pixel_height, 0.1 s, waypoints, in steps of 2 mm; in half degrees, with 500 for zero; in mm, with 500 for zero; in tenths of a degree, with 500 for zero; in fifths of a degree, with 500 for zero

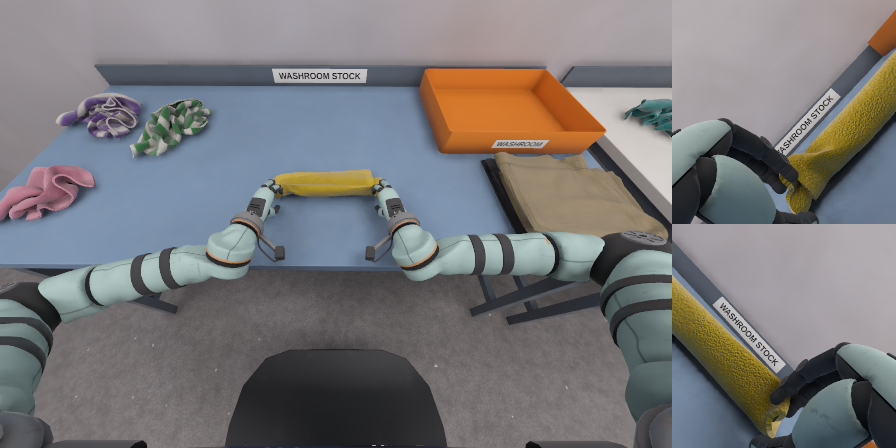R 104 447 347, -11 77 63, -13 -64 75, 26, tips 13 20 104, 18 59 106, 3 58 105. L -146 446 347, 12 77 63, -13 64 -76, 26, tips 13 -20 104, 18 -58 105, 4 -58 105. Base. Head 0 46. Camera 1274, 0 85 53, 100 0 0

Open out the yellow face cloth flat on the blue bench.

R377199414500500500499t500500500i500504500m501496498 L276199414500500500501t500500500i499497501m500503499 E498499
